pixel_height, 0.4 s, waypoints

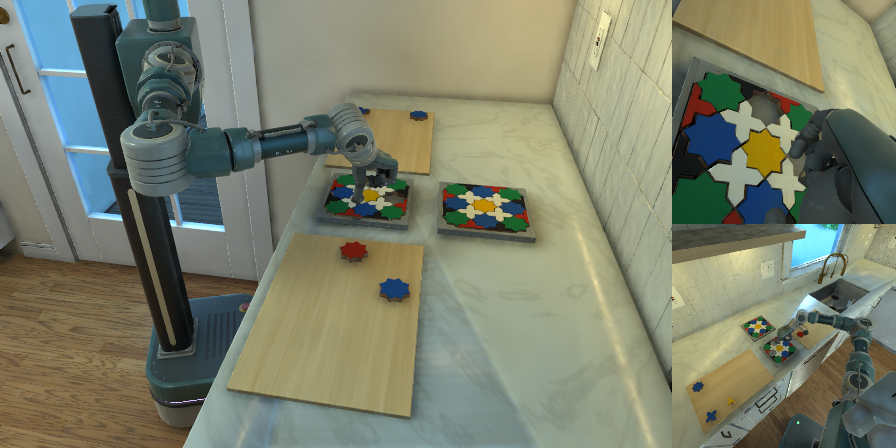R 64 566 921, 1 100 0, 54 0 84, 31, tips 16 15 108, 16 78 107, 6 44 73, -10 40 65, -21 39 59. Base. Camera 610, -1 57 82, 100 1 0

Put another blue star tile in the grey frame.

R386158056500510500501t500500500i500500500m500500501r500500500l500500500 B500500500
